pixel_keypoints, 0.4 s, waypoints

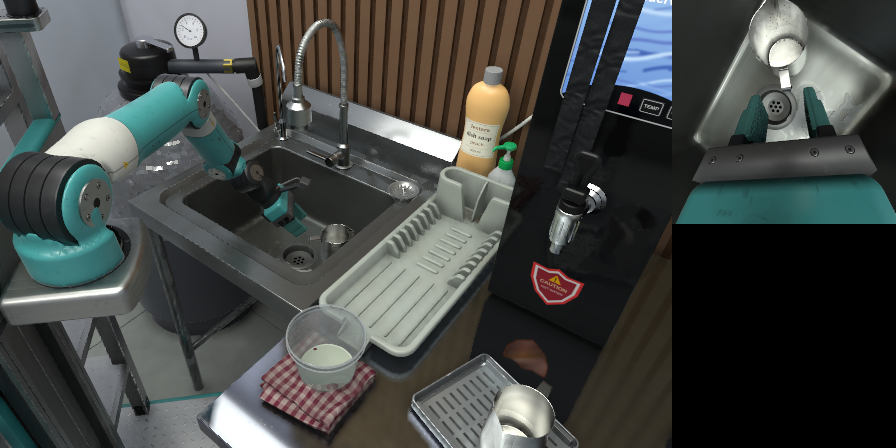R -96 -3 1327, 61 59 53, 6 63 -78, 46. Camera 1554, 0 -78 -63

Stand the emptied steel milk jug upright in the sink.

R418404450453440453452463451
